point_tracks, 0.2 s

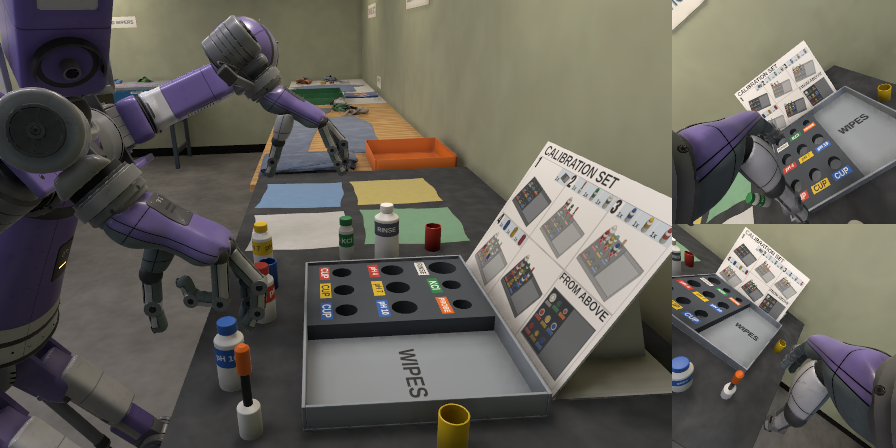R -134 94 513, 3 93 36, 99 -7 9, 72, tips 15 3 124, 24 88 125, 6 92 125, -10 40 67. L -50 -91 837, 3 93 36, -100 4 -3, 96, tips 15 12 123, 21 -106 124, 4 -106 125, -13 -107 122. Base. Camera 480, -3 -93 -36
0: (186.6, 203.1, 0.470)
1: (156.3, 319.0, 0.509)
2: (248.4, 311.6, 0.517)
3: (0.015, 0.003, 0.124)
4: (0.024, 0.088, 0.125)
5: (0.006, 0.092, 0.125)
6: (-0.010, 0.040, 0.067)
10: (300.9, 93.9, 0.794)
11: (269.7, 169.7, 0.835)
12: (339.9, 166.9, 0.839)
13: (0.015, 0.012, 0.123)
14: (0.021, -0.106, 0.124)
15: (0.004, -0.106, 0.125)
16: (-0.013, -0.107, 0.122)
base: (0.000, 0.000, 0.000)

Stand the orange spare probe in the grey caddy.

0: (199.7, 210.1, 0.493)
1: (179.4, 321.6, 0.530)
2: (247.9, 312.4, 0.543)
3: (0.015, 0.016, 0.124)
4: (0.024, 0.078, 0.125)
5: (0.006, 0.080, 0.125)
6: (-0.010, 0.039, 0.067)
